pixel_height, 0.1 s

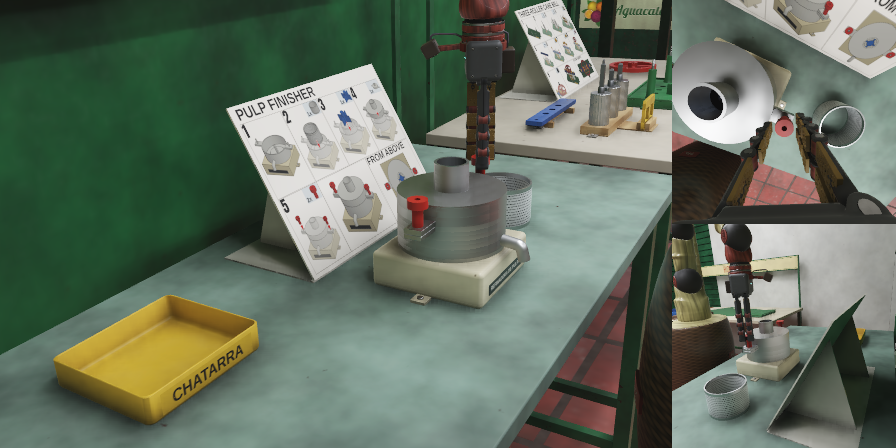R 216 338 1132, 1 100 0, 13 0 99, 38. Base. Camera 510, -2 37 93, 100 5 0

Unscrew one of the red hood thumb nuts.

R480151172500504500482 B500500500
